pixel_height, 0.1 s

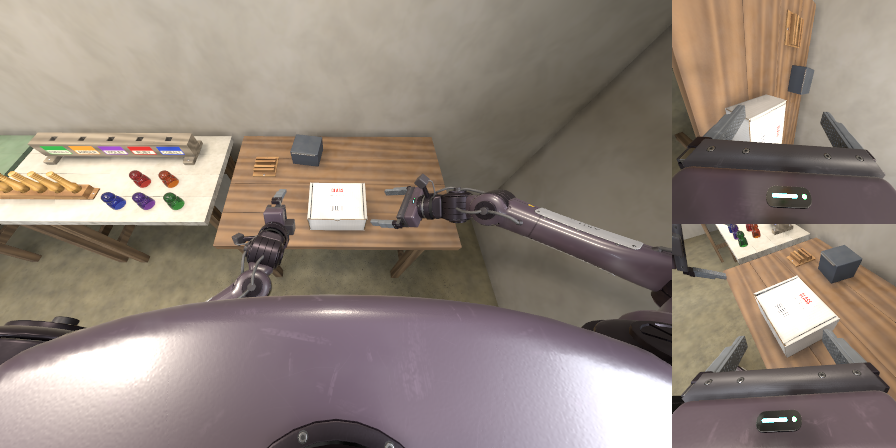R 142 581 366, -74 57 35, 43 0 90, 110. L -156 579 351, 0 53 85, 1 -85 53, 110. Base. Head 0 62. Camera 770, 0 88 47, 100 0 0

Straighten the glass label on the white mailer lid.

done
